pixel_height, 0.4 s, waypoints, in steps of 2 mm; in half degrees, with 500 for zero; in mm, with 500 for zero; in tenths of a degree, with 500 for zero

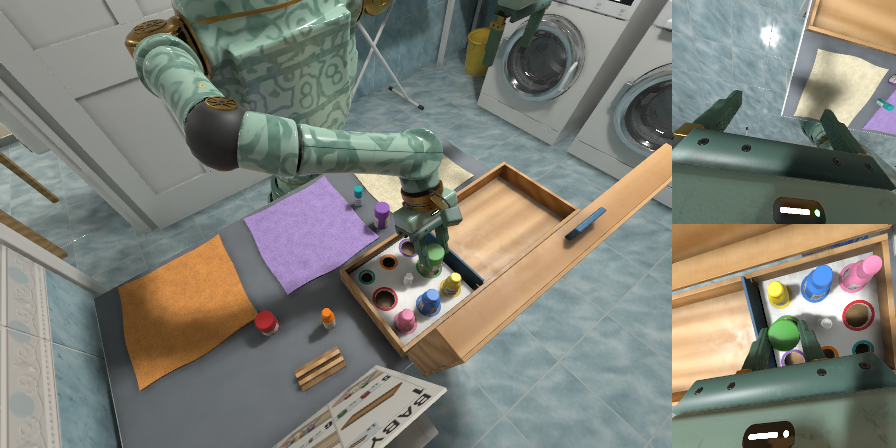R 146 534 304, 23 91 -34, -83 0 -56, 38. L 344 350 696, 0 100 0, -83 0 -56, 110. Base. Camera 1422, -7 81 58, 100 8 0

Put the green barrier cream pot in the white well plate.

R432253443500500500490 L507049536 B500500500
